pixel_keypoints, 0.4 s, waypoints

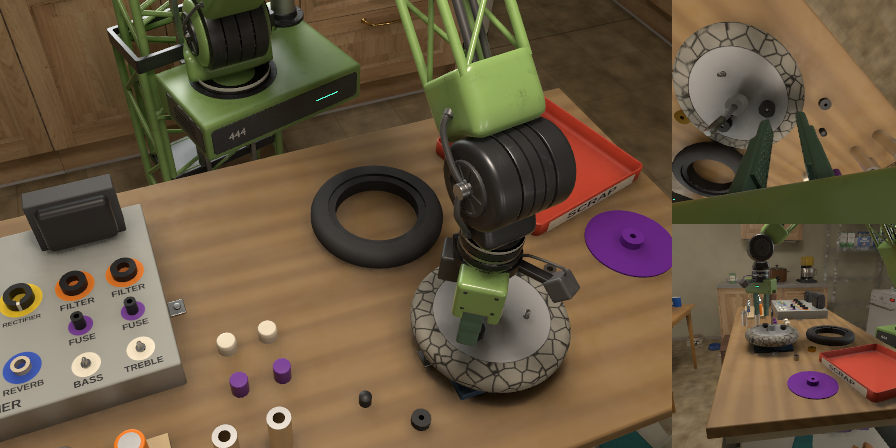R 153 120 799, -1 68 73, -25 70 -66, 30. Base. Camera 769, 0 -68 -73

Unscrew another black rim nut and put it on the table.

R656542526650624516627658530 B500500500
